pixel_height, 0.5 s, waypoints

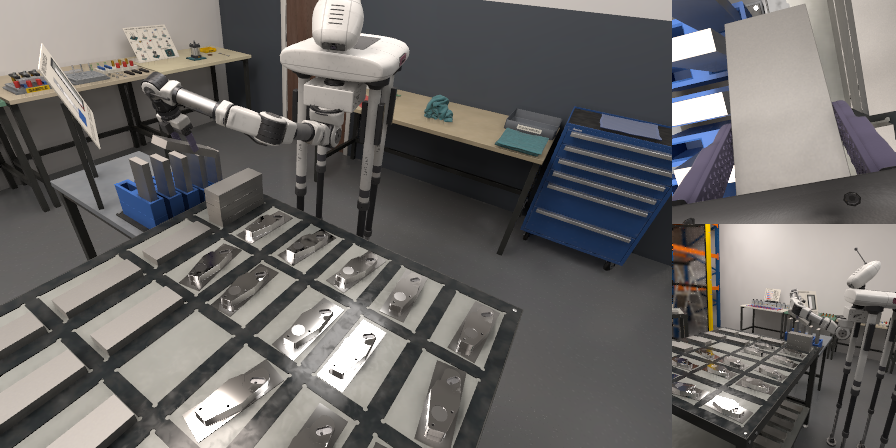R -489 560 1221, 17 95 26, 83 1 -56, 75. Base. Camera 820, 4 58 81, 100 -6 0

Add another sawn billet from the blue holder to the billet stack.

R224162203538500474490 B500500500
